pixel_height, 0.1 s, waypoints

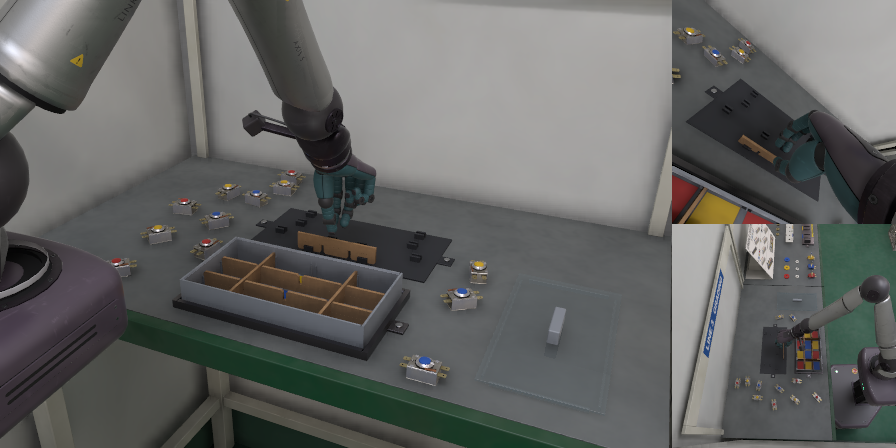R 1 439 924, 0 100 0, 39 0 92, 14, tips 14 33 124, 24 62 126, 7 62 126, -10 40 66, -21 40 59. Camera 501, 0 43 90, 100 0 0

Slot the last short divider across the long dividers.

R335222060500503499501t500500500i500501500m500500500r500501500l499500499
